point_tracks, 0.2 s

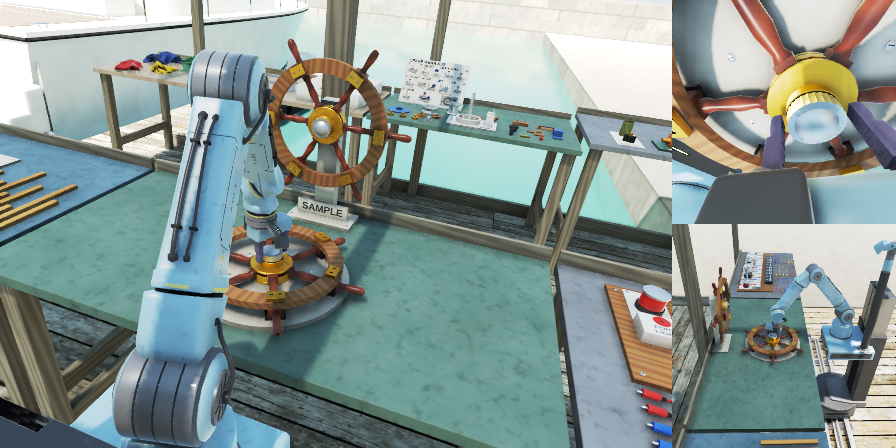R -172 75 1042, -8 88 47, 66 -31 69, 63. Base. Camera 651, 8 -87 -48
0: (260.4, 209.0, 0.986)
1: (246.1, 262.0, 1.014)
2: (274.0, 249.0, 1.071)
base: (0.000, 0.000, 0.000)

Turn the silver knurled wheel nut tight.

0: (265.9, 210.8, 0.980)
1: (258.2, 266.7, 1.001)
2: (272.0, 248.4, 1.073)
